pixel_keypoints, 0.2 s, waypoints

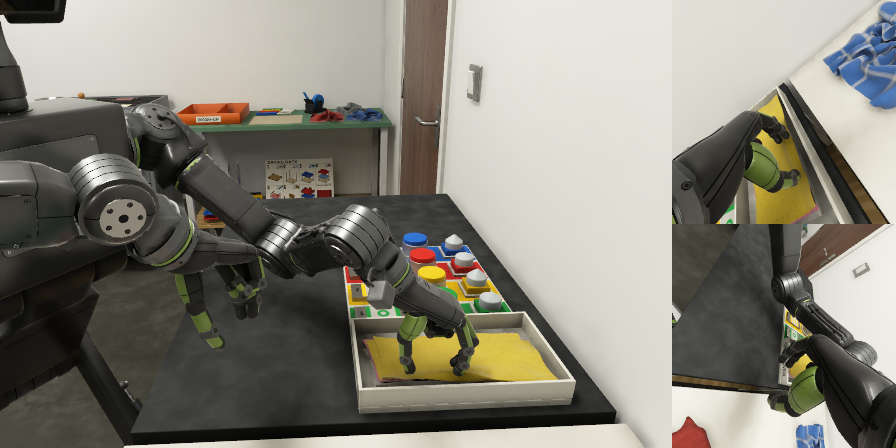R -125 120 575, 27 92 29, 33 -37 87, 50, tips 15 15 124, 24 79 126, 6 79 125, -10 40 66, -22 39 59. L 137 197 669, 3 92 39, -100 4 -2, 50, tips 15 -14 124, 24 -80 126, 7 -80 125, -10 -40 66, -21 -39 59. Base. Camera 494, -2 -92 -38

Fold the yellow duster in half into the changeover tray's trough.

R361512500381670504409625497i500500500m500500500r500500500l501501500 L600602504572714504618710503t500501500i500500500m500499500r500500500l500500500 B500500500
